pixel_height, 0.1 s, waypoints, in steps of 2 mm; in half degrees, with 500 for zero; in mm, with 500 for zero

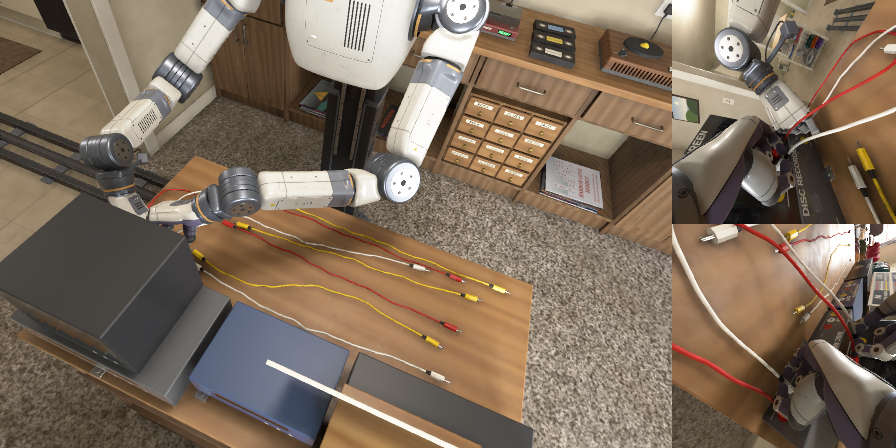R -381 752 469, -40 82 -41, 90 26 -36, 1, tips 18 35 106, 18 57 108, 7 45 62, -10 43 56, -22 42 51. L -281 671 429, -36 83 -42, 91 21 -37, 2, tips 18 -34 107, 18 -57 108, 7 -46 63, -10 -43 56, -22 -42 51. Camera 1572, 8 79 61, 99 -10 0

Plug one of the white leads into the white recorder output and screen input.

R127251412499501500499t502514492i503486491m500499501r500500500l501499501 L160249450499499500499t502483491i504516490m500500500r500501500l501501501
